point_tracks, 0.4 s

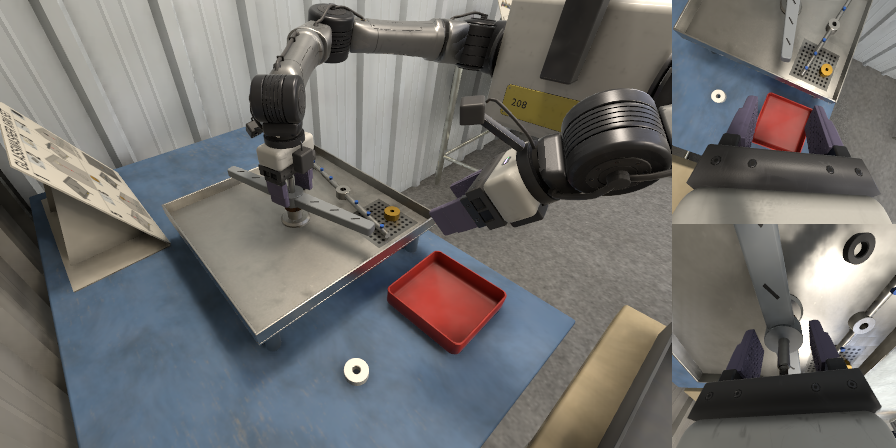R -84 -66 642, 3 76 64, 58 -54 61, 58. L 159 -24 446, -55 29 78, 58 -54 61, 60. Camera 506, -3 -76 -64
0: (282.6, 129.7, 0.565)
1: (277.3, 198.8, 0.619)
2: (303.9, 179.4, 0.666)
10: (549.4, 167.1, 0.352)
11: (465.1, 190.7, 0.471)
12: (443.0, 221.0, 0.422)

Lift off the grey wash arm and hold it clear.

0: (282.6, 132.3, 0.568)
1: (277.3, 200.9, 0.622)
2: (303.8, 181.4, 0.669)
10: (549.3, 167.0, 0.352)
11: (465.1, 190.6, 0.471)
12: (442.9, 220.9, 0.422)
